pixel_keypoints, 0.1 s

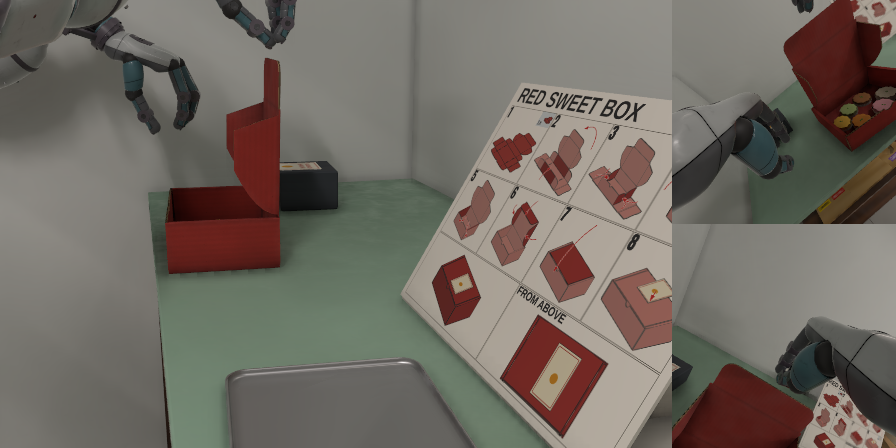R -94 -282 1060, 45 83 33, 86 -51 11, 0, tips 22 50 153, 30 64 155, 6 64 154. L -304 -185 1286, 16 95 26, -99 17 1, 24, tips 21 -36 153, 30 -80 154, 5 -80 154. Base. Camera 318, 0 -97 -25

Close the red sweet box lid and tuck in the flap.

R396119500429221500443209500t500505499i500496499m500499500 L315244500t500500500i500501500m500500500 B500500500
